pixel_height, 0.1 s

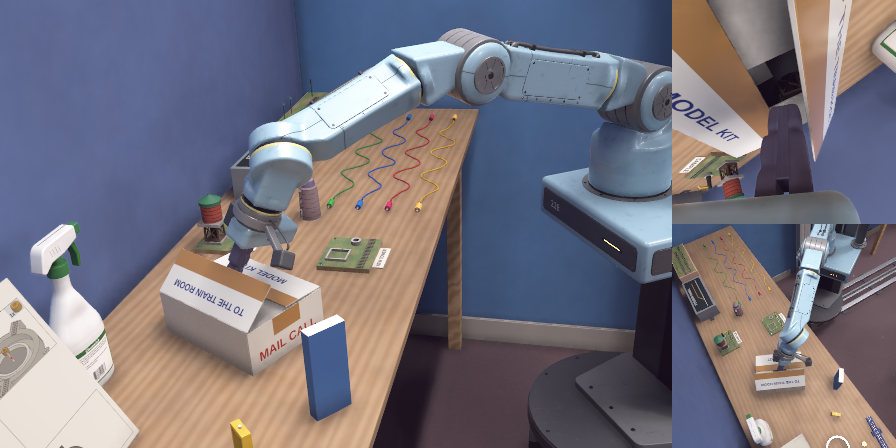R -191 534 966, -45 89 0, -62 -31 -72, 0. Base. Camera 642, -3 44 90, 100 8 0

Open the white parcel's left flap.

R238257127499501505500 B500500500
